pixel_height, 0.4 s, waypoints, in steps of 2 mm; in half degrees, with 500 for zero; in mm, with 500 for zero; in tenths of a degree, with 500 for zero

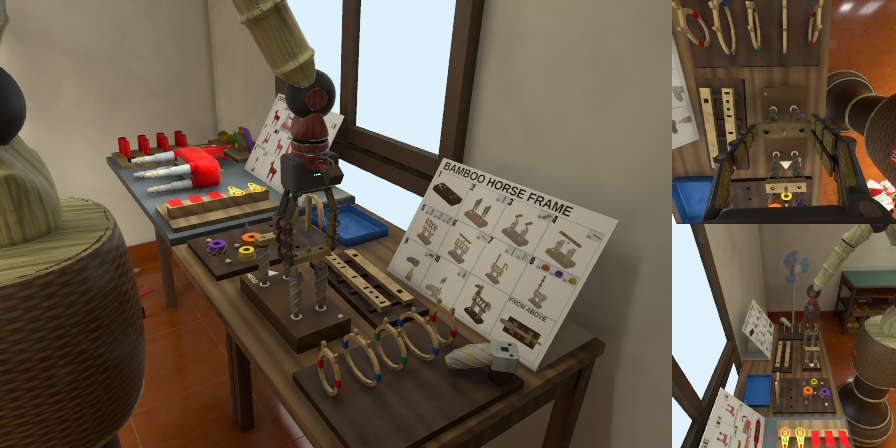R -40 418 804, -1 100 0, -83 -1 -56, 83. Base. Camera 1320, 1 42 91, 100 -2 0

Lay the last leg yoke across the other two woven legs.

R309252446499500500491 B500500500
